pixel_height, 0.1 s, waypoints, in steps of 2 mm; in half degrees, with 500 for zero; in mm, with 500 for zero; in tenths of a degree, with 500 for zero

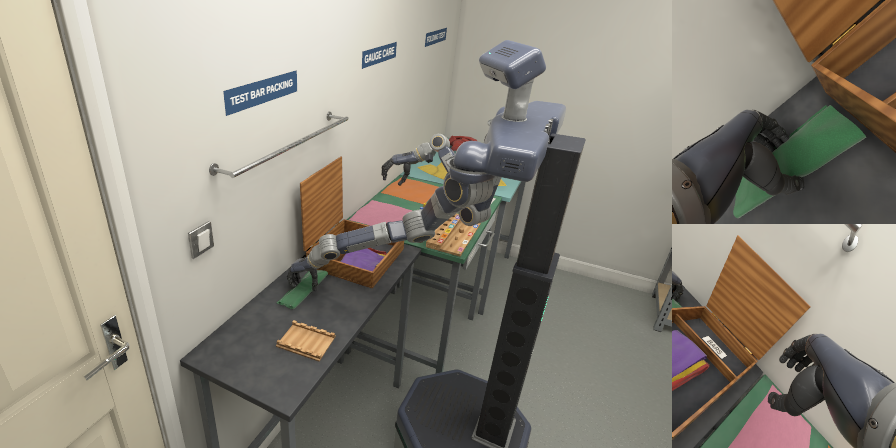R 241 754 1764, -30 95 6, -94 -31 17, 50, tips 15 14 124, 21 79 126, 4 79 125, -13 79 122, -28 81 109. L -107 1014 1398, -2 100 1, 85 3 -53, 54, tips 16 -2 124, 21 -71 126, 4 -70 126, -13 -68 121, -28 -64 109. Base. Camera 1831, 1 48 88, 100 -1 0

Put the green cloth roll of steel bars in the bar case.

R392179539499500500501t500500500i500500500m500499500r500500500l500500500 L303283408501500501486t500468497i499517495m500510497r500502500l500500500 B500500500
